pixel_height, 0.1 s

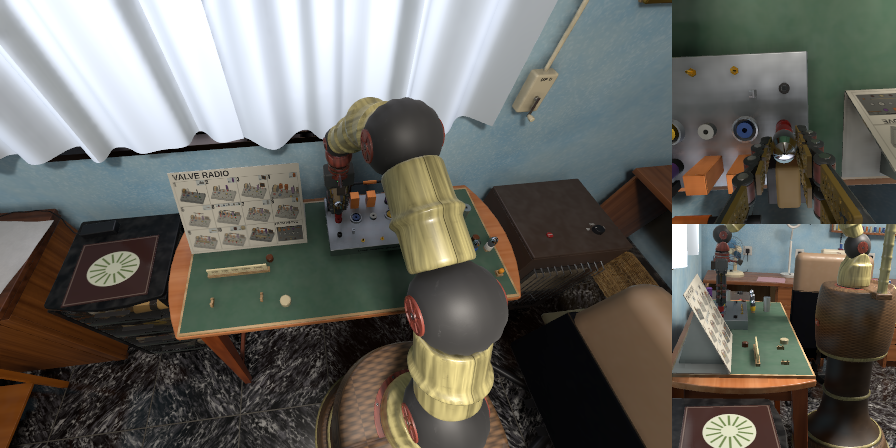R 11 805 645, 1 100 0, -99 1 -12, 29. Base. Camera 959, 0 82 57, 100 0 0

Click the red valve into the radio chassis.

R338205151500500500492 B500500500
